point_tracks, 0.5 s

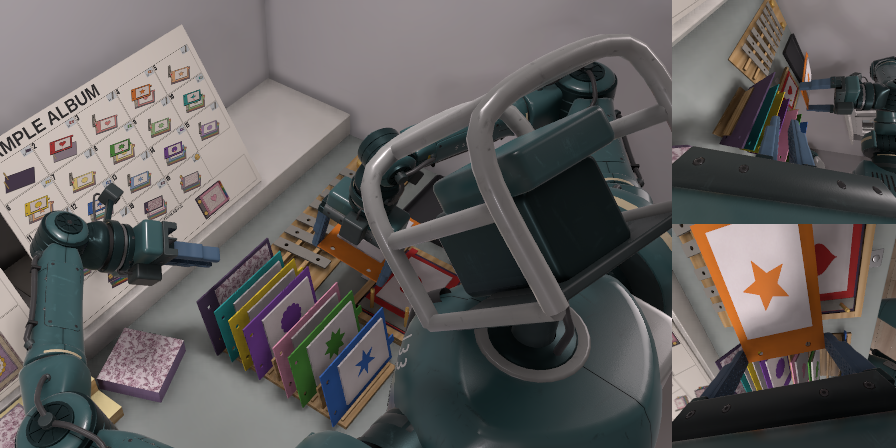R 22 49 1235, -21 65 73, 83 52 -22, 104. L -182 47 1169, 79 12 60, 60 -33 -73, 14. Base. Camera 1037, 0 -71 -70
0: (369.6, 201.8, 1.147)
1: (315.7, 234.3, 1.248)
2: (385.1, 278.1, 1.221)
10: (125.4, 247.4, 1.097)
11: (211.7, 252.5, 1.157)
12: (200.1, 259.6, 1.181)
base: (0.000, 0.000, 0.000)

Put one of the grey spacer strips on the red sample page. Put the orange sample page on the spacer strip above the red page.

0: (394.7, 232.0, 1.175)
1: (358.3, 270.5, 1.283)
2: (422.1, 305.2, 1.236)
10: (73.9, 264.2, 1.056)
11: (160.8, 274.6, 1.128)
12: (146.9, 275.7, 1.151)
